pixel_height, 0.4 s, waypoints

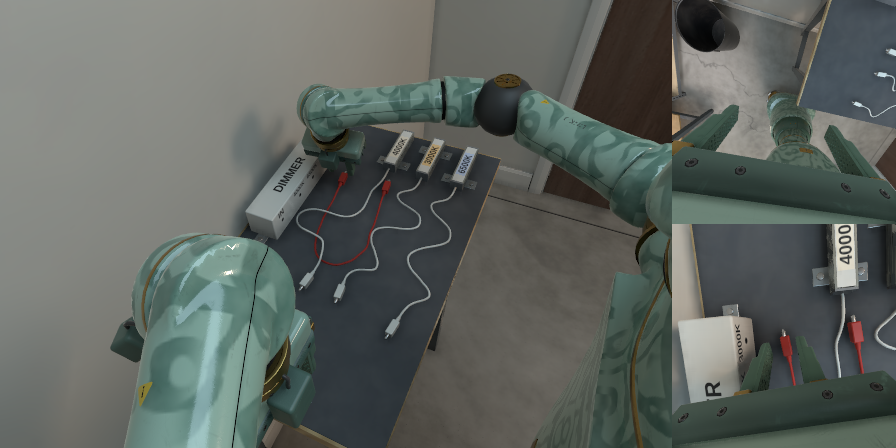R -36 702 739, 9 94 32, 95 2 -32, 31. L -88 450 149, 0 100 1, 43 0 90, 110. Base. Camera 743, -5 77 64, 100 7 0

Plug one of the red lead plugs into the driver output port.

R341176017500501500500 L272419293
